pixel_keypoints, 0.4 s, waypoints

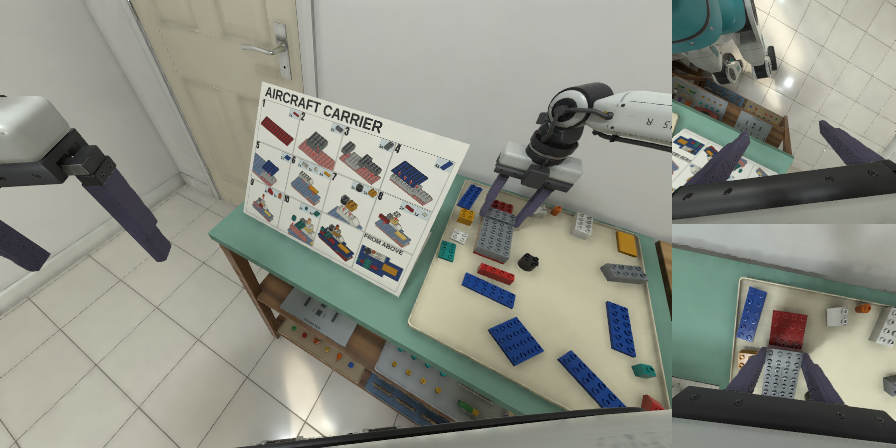R 384 -21 619, 0 64 77, 88 36 -30, 62. L -274 32 304, 0 64 77, -100 7 -6, 128. Base. Camera 498, 0 -64 -77

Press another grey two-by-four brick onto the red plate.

R686436527643485520675502526 B500500500
